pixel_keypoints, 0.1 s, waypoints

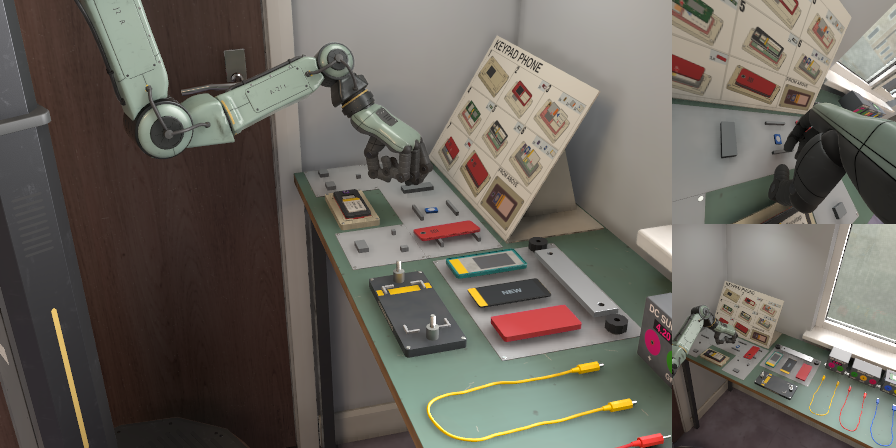R 119 -76 1510, 4 90 44, 89 18 -43, 13, tips 22 34 128, 23 79 131, 7 52 89, -13 48 79. Camera 667, -4 -89 -45

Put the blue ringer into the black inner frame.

R583350509572437505592436513t500500500i500500500m500500500r500500500
